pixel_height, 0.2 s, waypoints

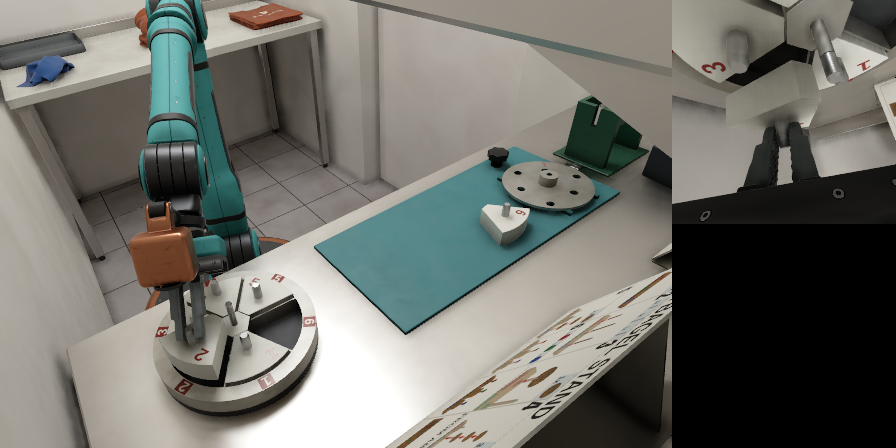R -232 471 392, 11 67 -74, 99 0 14, 13. Camera 583, -5 61 79, 100 7 0

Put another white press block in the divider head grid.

R191332105500500500487
